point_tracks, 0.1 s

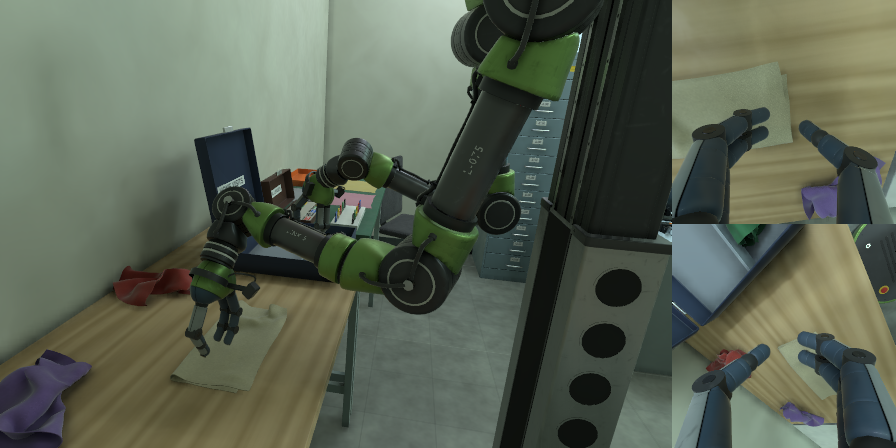R -81 18 1060, -34 88 32, 69 46 -55, 30, tips 0 -24 146, 12 23 146, -12 23 147. L -218 210 753, -7 96 26, -39 21 -89, 32, tips 0 25 146, 12 -24 147, -12 -24 146. Base. Camera 1356, 5 -95 -31
0: (318.5, 186.9, 1.022)
1: (296.7, 225.7, 1.074)
2: (309.6, 235.0, 1.047)
3: (0.000, -0.024, 0.146)
4: (0.012, 0.023, 0.146)
5: (-0.012, 0.023, 0.147)
10: (212.7, 277.8, 0.721)
11: (203.5, 346.9, 0.729)
12: (222.4, 333.5, 0.776)
13: (0.000, 0.025, 0.146)
14: (0.012, -0.024, 0.147)
15: (-0.012, -0.024, 0.146)
base: (0.000, 0.000, 0.000)

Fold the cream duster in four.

0: (320.1, 186.2, 1.039)
1: (298.2, 224.5, 1.089)
2: (310.4, 233.7, 1.060)
3: (0.000, -0.025, 0.145)
10: (206.6, 288.3, 0.730)
11: (201.6, 356.3, 0.741)
12: (216.5, 340.5, 0.789)
15: (-0.012, -0.025, 0.146)
